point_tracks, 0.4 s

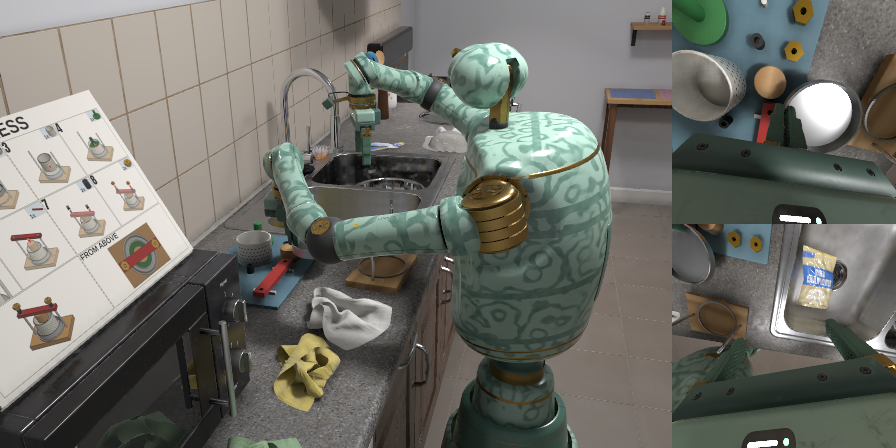R 69 -182 1671, 4 92 39, -11 -38 92, 110. L -101 37 1570, 8 84 54, 95 9 -29, 4. Base. Camera 726, -4 -92 -39
0: (360.9, 106.3, 1.625)
1: (365.8, 159.8, 1.611)
2: (358.2, 145.7, 1.731)
10: (287.2, 195.5, 1.505)
11: (297.8, 238.7, 1.566)
12: (288.6, 237.8, 1.573)
base: (0.000, 0.000, 0.000)

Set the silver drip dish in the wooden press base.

10: (306.0, 191.5, 1.543)
11: (316.6, 234.7, 1.599)
12: (310.1, 233.0, 1.610)
